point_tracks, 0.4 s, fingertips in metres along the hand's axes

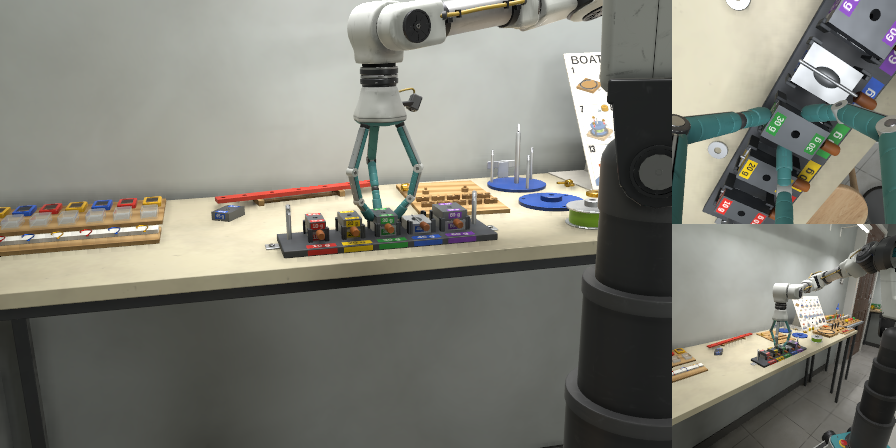R 74 -21 1176, 3 97 25, 19 24 -95, 33, tips 0 -20 199, 21 13 199, -21 12 199. Base. Camera 342, -3 -96 -27
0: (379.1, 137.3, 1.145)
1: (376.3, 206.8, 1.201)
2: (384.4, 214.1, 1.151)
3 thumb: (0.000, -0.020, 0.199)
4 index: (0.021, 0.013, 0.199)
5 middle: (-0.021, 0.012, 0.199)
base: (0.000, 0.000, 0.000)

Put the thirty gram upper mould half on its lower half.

0: (378.8, 133.7, 1.144)
1: (375.7, 203.2, 1.201)
2: (384.5, 210.9, 1.147)
3 thumb: (0.000, -0.022, 0.199)
4 index: (0.022, 0.014, 0.199)
5 middle: (-0.022, 0.013, 0.199)
